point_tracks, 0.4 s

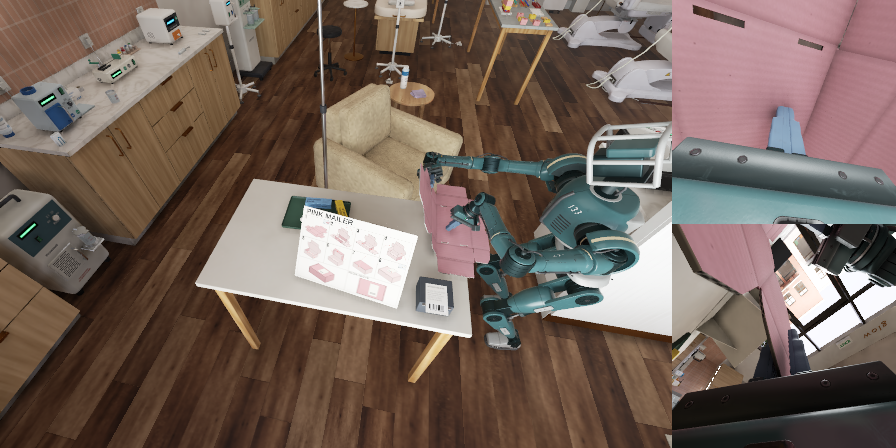R 428 -178 1395, -23 71 -67, 86 -17 -48, 13. L 511 17 1375, -41 52 75, -89 -41 -20, 0. Base. Camera 1929, 0 -64 -76
0: (428.9, 168.7, 1.475)
1: (424.8, 185.0, 1.403)
2: (432.0, 183.3, 1.388)
10: (467.5, 212.2, 1.285)
11: (446.2, 225.8, 1.373)
12: (449.8, 227.6, 1.377)
base: (0.000, 0.000, 0.000)

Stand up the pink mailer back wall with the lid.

0: (435.5, 165.8, 1.456)
1: (432.2, 183.5, 1.388)
2: (439.6, 183.1, 1.379)
10: (466.4, 213.8, 1.293)
11: (445.5, 227.3, 1.381)
12: (449.1, 229.1, 1.385)
